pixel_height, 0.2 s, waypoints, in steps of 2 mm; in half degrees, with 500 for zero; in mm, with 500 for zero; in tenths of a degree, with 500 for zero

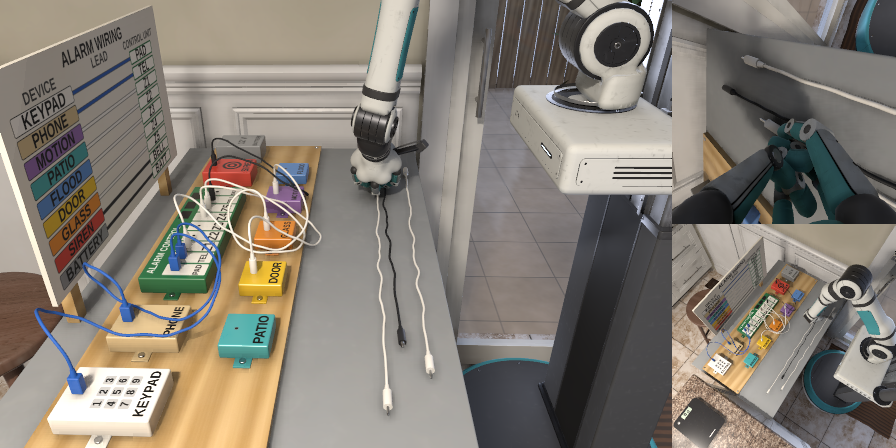R 84 523 1111, 7 79 61, -65 50 -57, 16, tips 0 32 87, 5 -6 143, -5 -9 126, -5 3 142, 18 5 103. Base. Camera 1377, -1 49 87, 100 1 0

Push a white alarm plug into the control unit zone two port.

R376183427500500500508t500496513i486508488m493492485r511489488l502502490 B500500500
